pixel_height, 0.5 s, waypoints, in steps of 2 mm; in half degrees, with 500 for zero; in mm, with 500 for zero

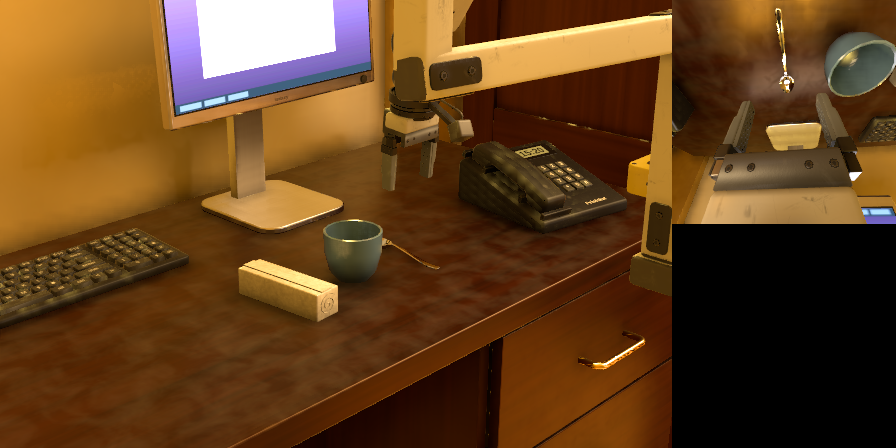R 96 475 1428, -6 100 6, -72 0 -70, 68. Camera 1352, 0 36 93, 100 1 0

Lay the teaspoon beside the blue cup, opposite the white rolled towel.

R412161449500500501500
